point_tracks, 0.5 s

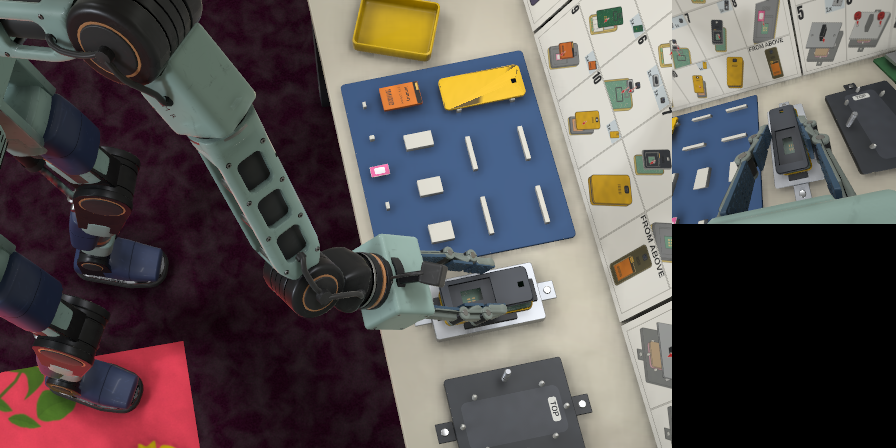R 179 78 1371, 76 8 64, 20 91 -35, 46. Camera 2194, -4 -35 -94
0: (410.6, 282.8, 1.293)
1: (474.3, 261.8, 1.382)
2: (487.8, 312.5, 1.359)

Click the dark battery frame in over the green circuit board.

0: (410.5, 285.1, 1.298)
1: (475.0, 267.7, 1.385)
2: (486.6, 311.6, 1.365)
